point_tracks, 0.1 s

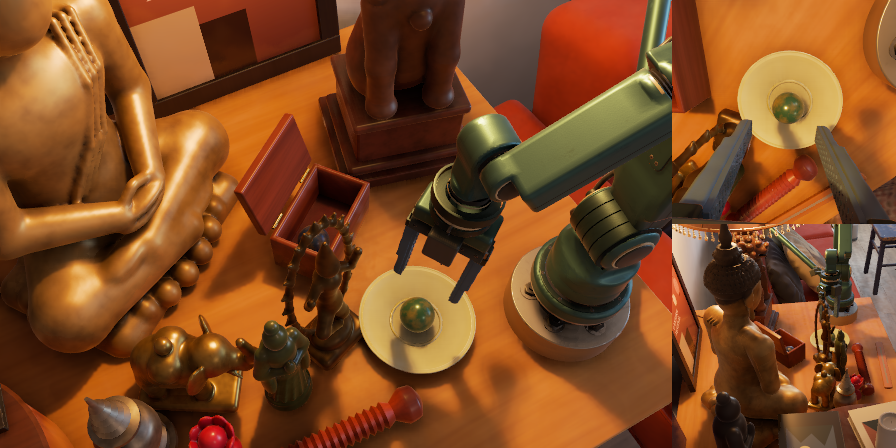R 108 62 731, -10 55 83, 87 46 -20, 60. Camera 775, -2 -53 -85
0: (455.0, 219.6, 0.632)
1: (397.6, 260.5, 0.739)
2: (459.6, 293.5, 0.723)

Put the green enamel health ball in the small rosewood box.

0: (444.6, 237.2, 0.650)
1: (397.5, 271.0, 0.763)
2: (453.5, 309.5, 0.739)
